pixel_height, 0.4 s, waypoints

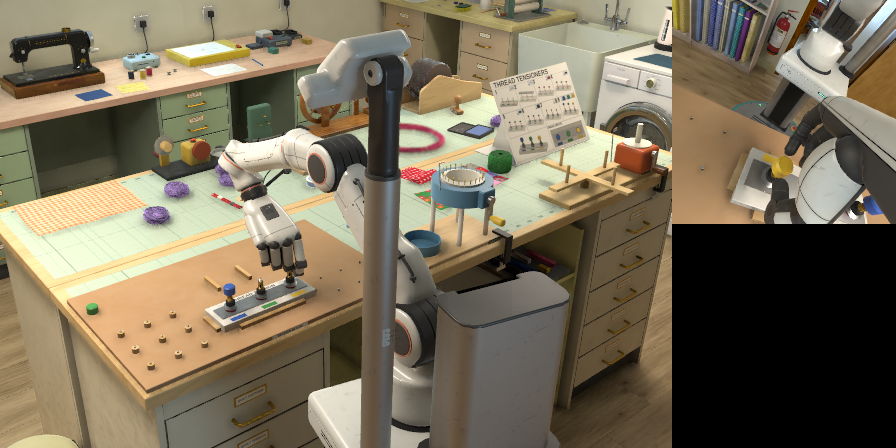R -115 959 1655, 11 99 7, 52 0 -85, 22, tips 23 36 155, 24 97 156, 9 63 97, -14 58 86, -31 56 78. Base. Camera 1042, 0 45 89, 100 0 0

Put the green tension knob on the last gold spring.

R288268085500500500498t500501500i500499499m500499508r500500507l501500506 B500500500
